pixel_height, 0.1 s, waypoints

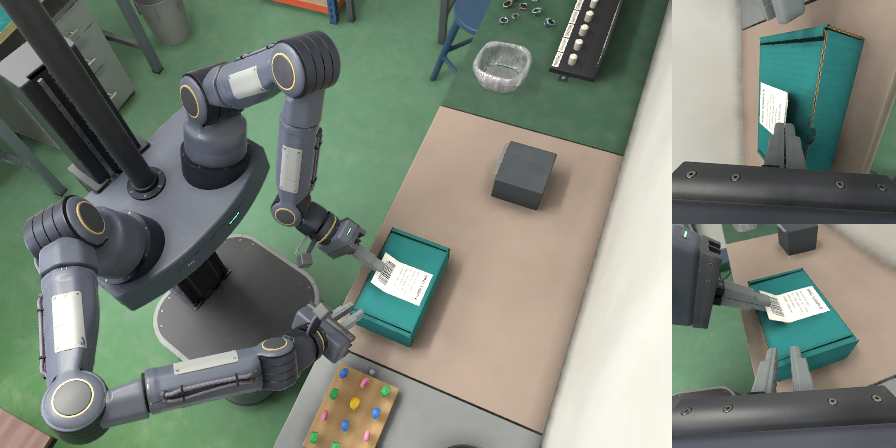R -79 1071 417, 54 57 61, 75 0 -66, 14. L -28 1087 525, 74 57 -37, -51 82 25, 0. Base. Camera 1179, -9 86 50, 99 10 0

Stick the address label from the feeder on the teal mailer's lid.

R352311108500499500500 L376264093500500500500 B500499500
